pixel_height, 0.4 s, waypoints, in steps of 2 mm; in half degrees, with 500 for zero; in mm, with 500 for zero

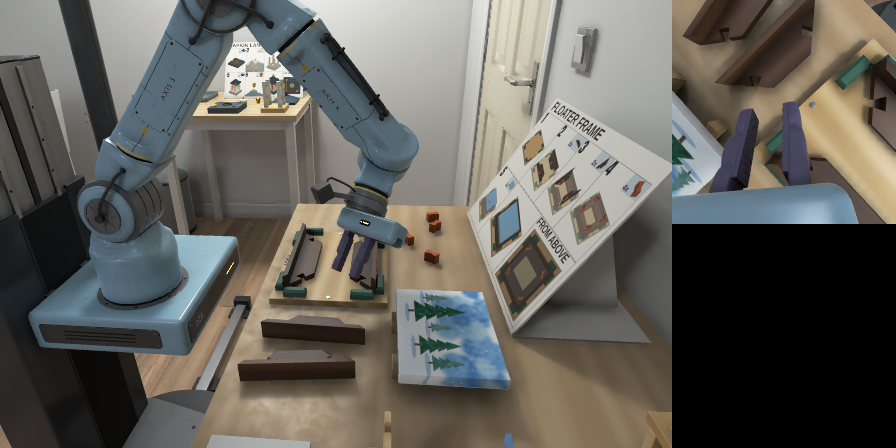R 0 367 602, -40 78 -49, -77 0 63, 23. Camera 1249, -1 44 90, 100 3 0

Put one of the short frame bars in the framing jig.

R313295440505556493500
